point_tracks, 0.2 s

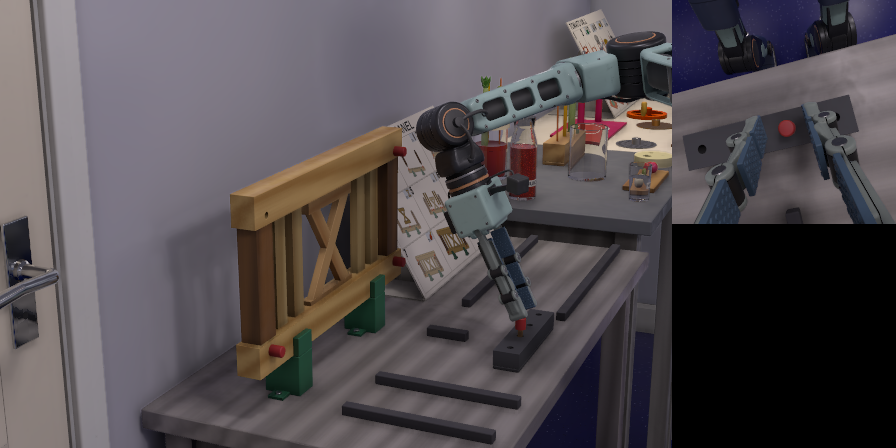R 272 114 1666, 40 91 7, -43 25 -87, 37. Base. Camera 1419, -2 -96 -28
0: (486.5, 225.7, 1.657)
1: (523.5, 293.5, 1.690)
2: (512.5, 305.4, 1.641)
base: (0.000, 0.000, 0.000)

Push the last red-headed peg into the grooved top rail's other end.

0: (486.8, 232.7, 1.659)
1: (523.2, 300.3, 1.693)
2: (512.2, 312.6, 1.644)
